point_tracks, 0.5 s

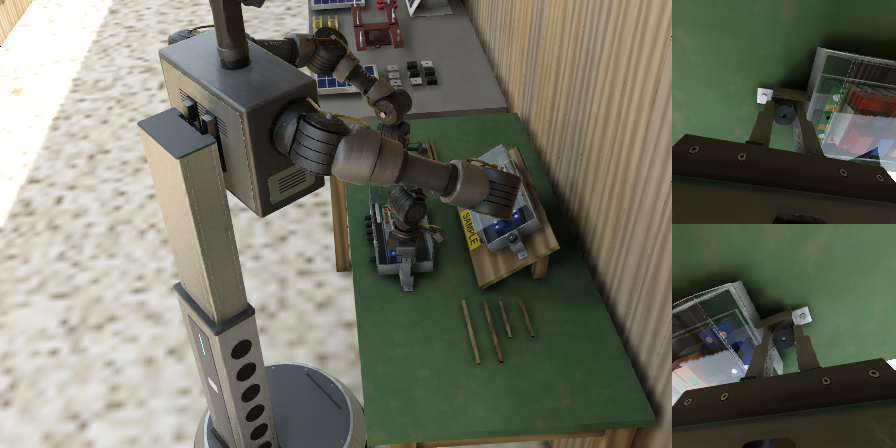R 182 114 1834, 5 76 65, -10 65 -76, 25. L 169 -96 2083, 6 76 64, -3 64 -76, 25. Base. Camera 1329, -5 -76 -65
0: (406.0, 232.0, 1.756)
1: (405.7, 261.0, 1.851)
2: (405.4, 273.0, 1.817)
10: (392.3, 156.7, 2.006)
11: (392.7, 195.0, 2.066)
12: (392.2, 185.8, 2.100)
base: (0.000, 0.000, 0.000)

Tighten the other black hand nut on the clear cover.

0: (406.6, 232.6, 1.755)
1: (409.6, 266.4, 1.835)
2: (402.5, 268.5, 1.830)
10: (392.8, 156.9, 2.005)
11: (389.7, 191.5, 2.080)
12: (395.9, 189.6, 2.085)
